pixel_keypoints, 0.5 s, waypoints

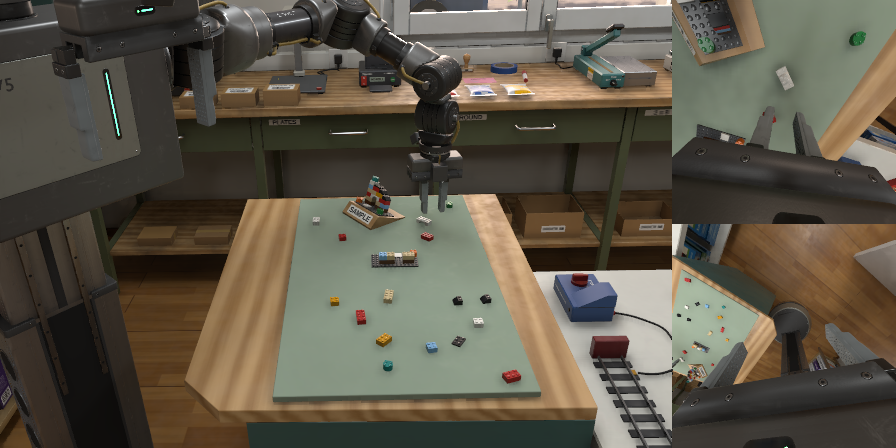R -171 -89 581, 3 89 46, -70 35 -63, 110. L 214 -39 1385, 3 89 45, 99 -8 10, 28. Base. Camera 1545, -3 -89 -46

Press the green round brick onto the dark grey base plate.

R292154500 L614385585620452584603457580 B500500500
